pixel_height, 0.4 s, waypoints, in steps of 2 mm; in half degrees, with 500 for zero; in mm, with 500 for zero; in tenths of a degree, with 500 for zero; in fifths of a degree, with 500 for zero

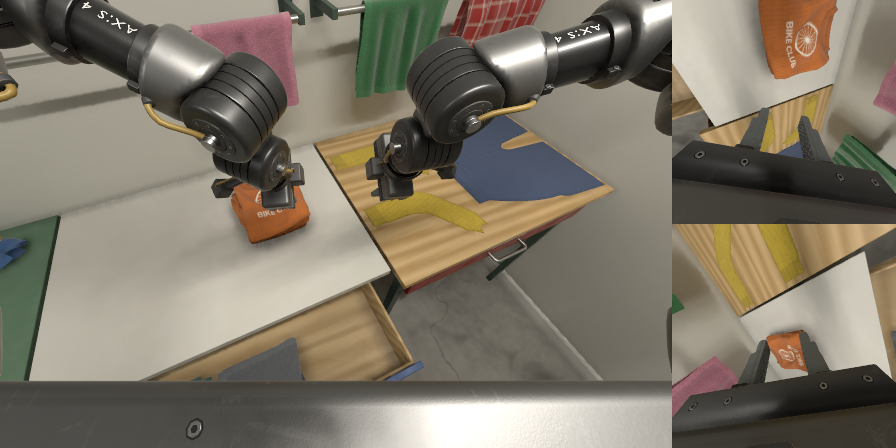R 85 402 400, -17 85 50, 10 52 -85, 42. L -96 403 380, 6 85 53, -10 -52 85, 41. Base. Head 0 54. Camera 1553, 0 81 58, 100 0 0

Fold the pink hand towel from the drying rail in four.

R375180576500500500500 L289187576500500500500 B524502598
